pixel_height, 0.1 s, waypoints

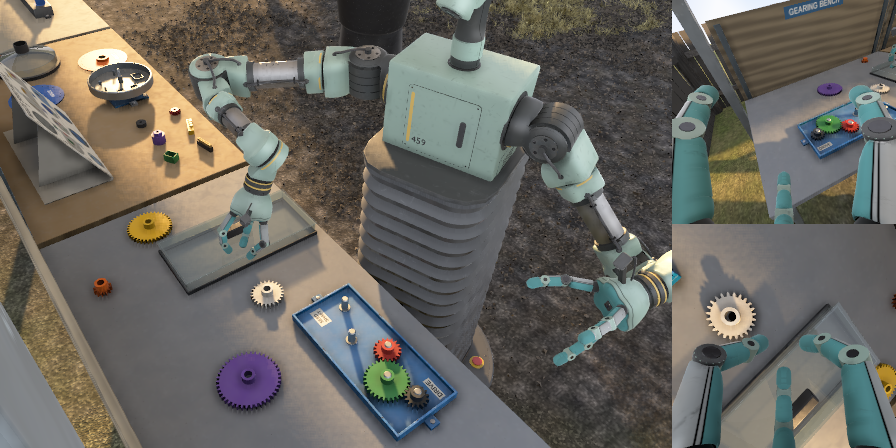R -194 935 923, -27 92 -28, -81 -6 58, 40, tips 0 -28 147, 24 14 147, -24 14 147. L 389 767 587, -93 21 -31, -36 -30 88, 142, tips 0 82 147, 71 -41 147, -71 -41 147. Base. Camera 1042, 2 68 73, 100 -2 0

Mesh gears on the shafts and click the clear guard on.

R208230105507502508501i500500500m501501500 L559325275501500500500 B500500500
